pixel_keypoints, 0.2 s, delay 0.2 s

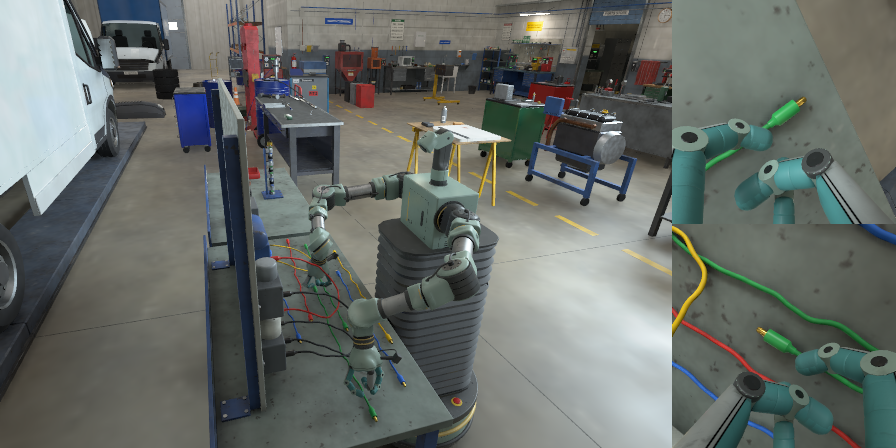R -80 245 1683, -9 70 71, 20 71 -68, 29, tips 0 28 103, 17 10 132, -17 10 132. L 92 488 1158, 9 99 7, 26 5 -96, 29, tips 0 -28 103, 17 -10 133, -17 -10 133. Base. Camera 973, 1 -91 -42

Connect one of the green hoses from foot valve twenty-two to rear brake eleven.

R481570517479588519481606514t500500500i500500500m500500500 L530710513537778510529764516t500500500i500500500m500500500 B500500500
